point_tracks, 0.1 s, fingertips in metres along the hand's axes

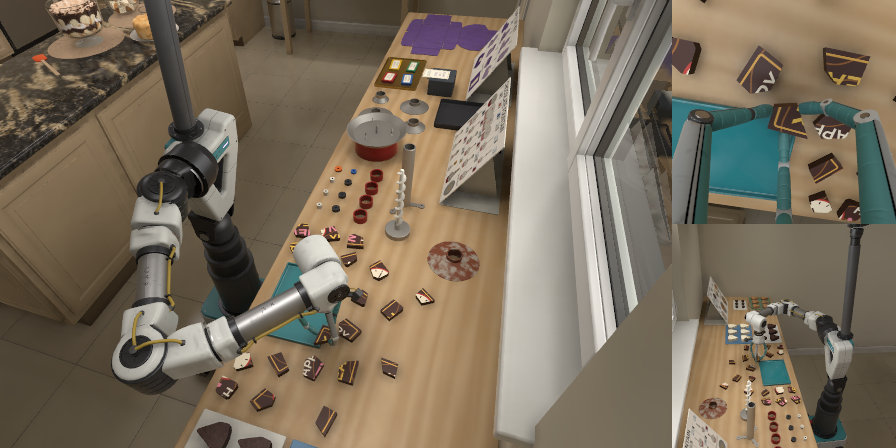R -24 272 1062, 6 70 72, -58 61 -54, 35, tips 0 -21 199, 23 13 199, -21 12 199. Base. Camera 1002, -5 -69 -72
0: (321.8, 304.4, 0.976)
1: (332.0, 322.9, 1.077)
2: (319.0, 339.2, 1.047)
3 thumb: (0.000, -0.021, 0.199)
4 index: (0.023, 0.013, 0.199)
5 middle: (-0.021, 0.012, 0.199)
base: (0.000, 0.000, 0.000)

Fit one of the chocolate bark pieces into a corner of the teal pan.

0: (308.6, 297.5, 0.990)
1: (314.9, 317.2, 1.090)
2: (311.2, 330.9, 1.063)
3 thumb: (0.000, -0.016, 0.198)
4 index: (0.016, 0.008, 0.197)
5 middle: (-0.016, 0.009, 0.198)
